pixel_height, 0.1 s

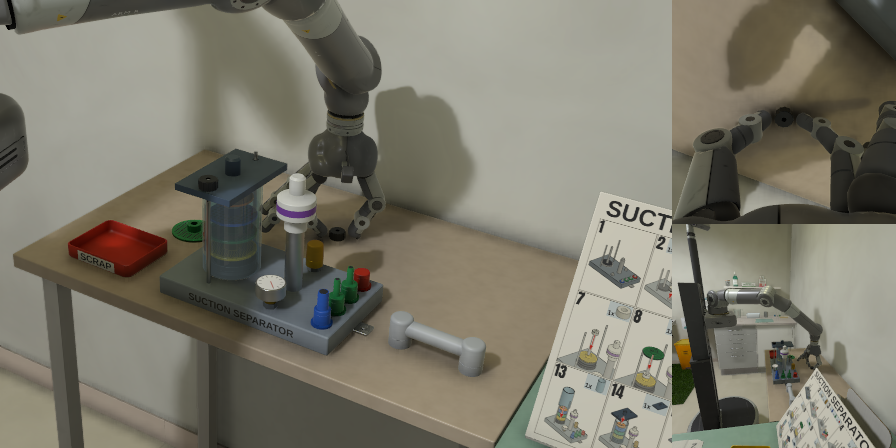R 49 757 1419, 0 100 0, -100 0 -2, 33, tips 0 -29 176, 30 121 160, 0 27 178, -30 123 158. Base. Camera 782, 3 47 88, 100 -6 0

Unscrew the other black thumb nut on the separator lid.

R337224025500500500501t500500500i500502498m500500500r500501499 B500500500
